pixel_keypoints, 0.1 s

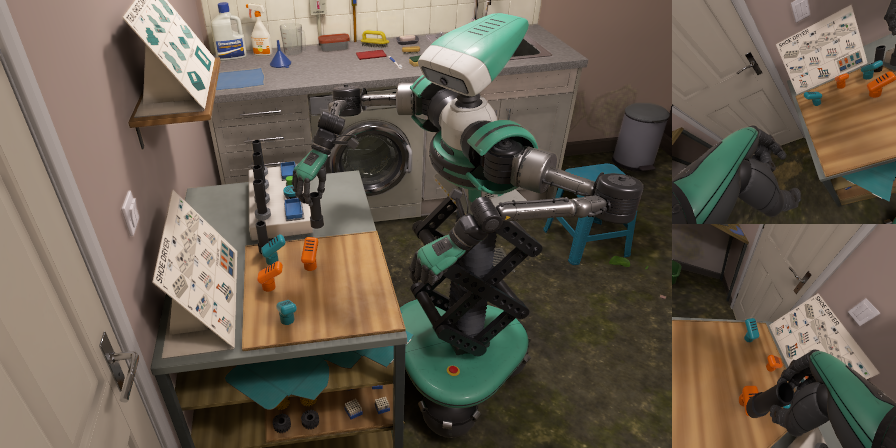R -64 -75 1614, 6 82 58, -69 45 -56, 25, tips 15 26 124, 21 67 126, 4 64 125, -12 60 122, -28 62 109. L 219 124 1329, -1 68 73, 96 -21 21, 29, tips 15 -16 125, 15 -77 126, 7 -44 74, -10 -41 66, -21 -39 59. Base. Camera 1118, -6 -81 -58

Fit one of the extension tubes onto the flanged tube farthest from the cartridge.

R460389513468440510460446515t501509498i500494499m500497499r500500500l500500500 L596527500600572500579580499t500500500m500500500r500500500l500500499 B500500500
